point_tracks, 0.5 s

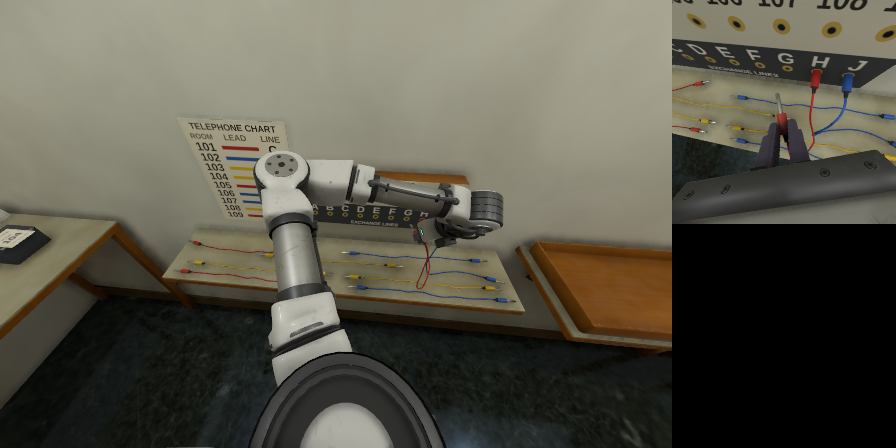R 236 33 626, -14 25 96, 96 -20 19, 13. Base. Camera 683, 0 -70 -71
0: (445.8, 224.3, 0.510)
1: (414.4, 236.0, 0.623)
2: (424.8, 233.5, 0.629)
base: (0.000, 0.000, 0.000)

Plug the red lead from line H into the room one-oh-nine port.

0: (476.2, 205.4, 0.490)
1: (446.7, 218.9, 0.607)
2: (454.2, 219.1, 0.606)
